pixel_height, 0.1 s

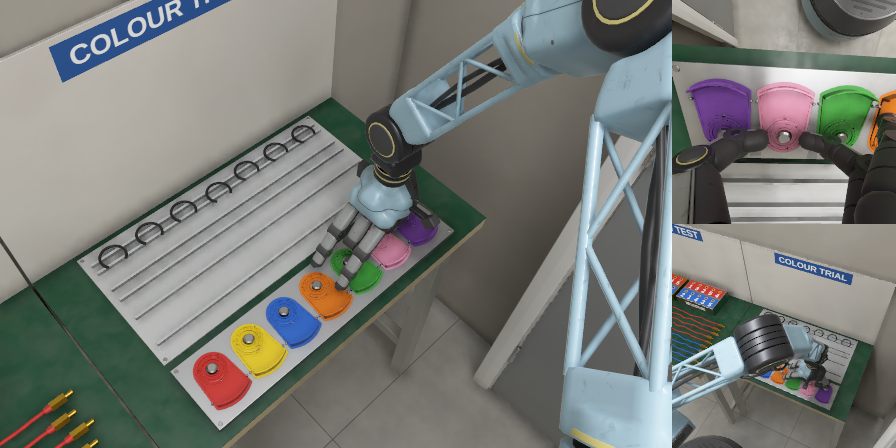R 128 944 643, -2 100 -2, -72 -3 -69, 36, tips 0 -31 157, 30 119 162, 0 28 161, -30 118 162. Camera 951, 5 81 58, 100 -6 0

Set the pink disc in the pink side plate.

R376237008500500500505t500497501i500501499m500503500r500502498
